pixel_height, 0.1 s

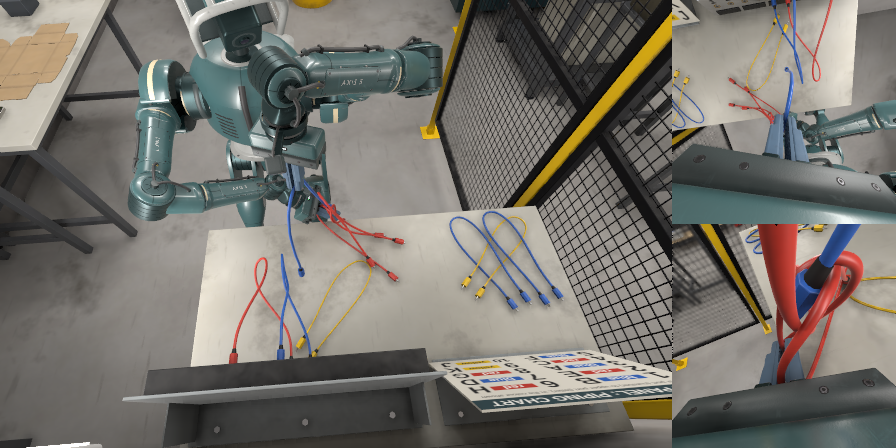R -23 858 518, 81 58 -11, -14 0 -99, 5. L -87 489 368, -1 100 -6, -95 1 30, 5. Base. Camera 887, -2 87 49, 100 2 0

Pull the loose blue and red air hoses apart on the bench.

R334214028500500500495 L292179418500500500495 B500500500
